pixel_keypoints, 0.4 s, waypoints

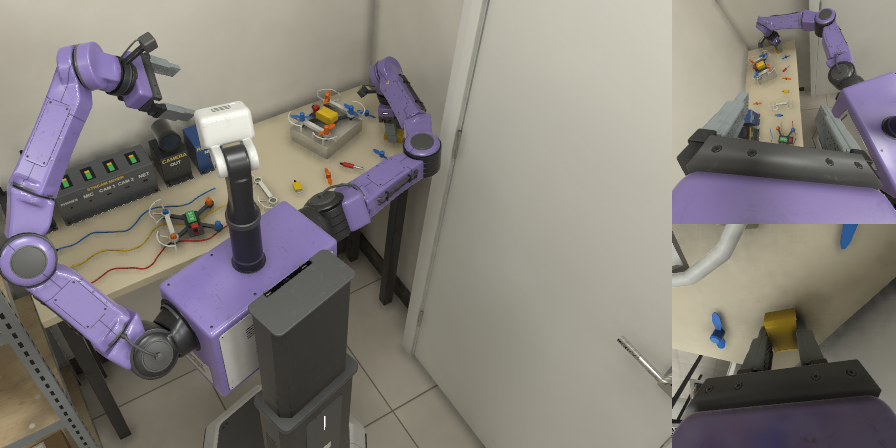R 175 -270 1969, 17 70 69, 34 -70 63, 35. L -307 -257 1289, 58 4 81, 34 89 -29, 94. Base. Camera 1318, 2 -66 -75

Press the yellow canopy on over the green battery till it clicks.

R543310473548364480550358468 L292283500 B500500500
